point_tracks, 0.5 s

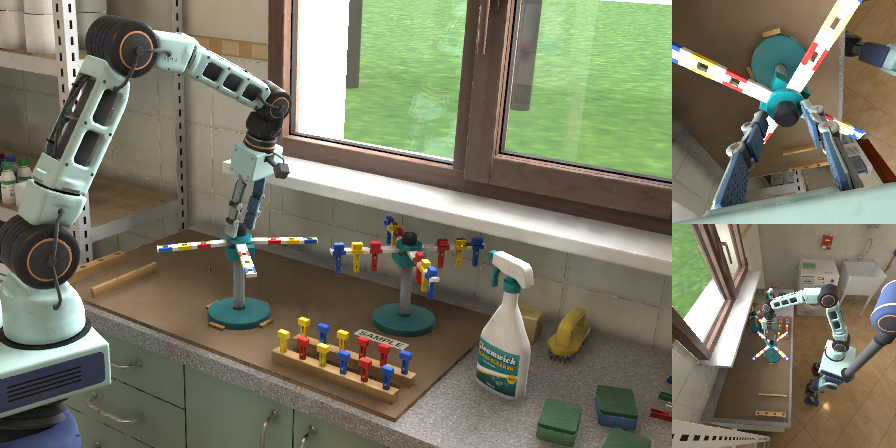R -202 -2 1696, -25 86 44, -52 26 -81, 50. Base. Camera 1695, 4 -94 -33
0: (252.1, 171.9, 1.643)
1: (250.4, 217.6, 1.725)
2: (230.2, 226.2, 1.668)
base: (0.000, 0.000, 0.000)

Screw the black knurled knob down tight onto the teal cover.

0: (238.6, 168.3, 1.657)
1: (232.9, 217.4, 1.726)
2: (243.9, 227.8, 1.668)
